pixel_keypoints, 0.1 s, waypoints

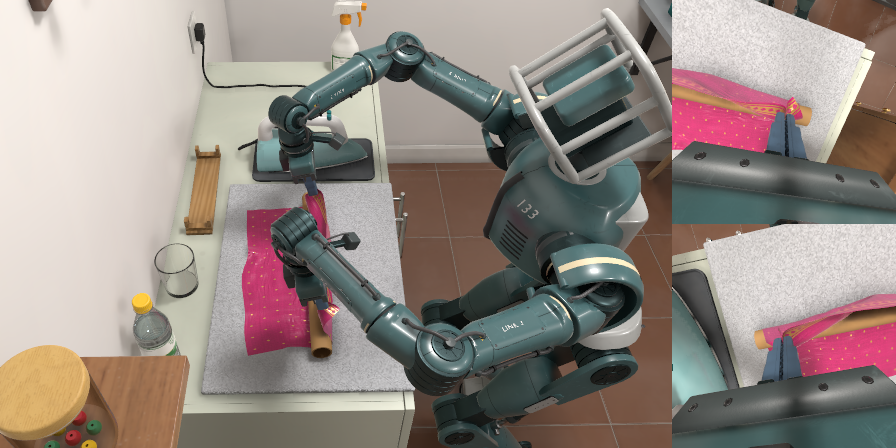R -53 -78 1351, 19 65 73, 8 73 -67, 2. L -27 144 1145, 20 64 74, 10 74 -66, 2. Base. Camera 1063, 1 -68 -74

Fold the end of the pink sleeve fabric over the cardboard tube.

R447395508463450506464457509 L452568508471628509470616506 B501501500
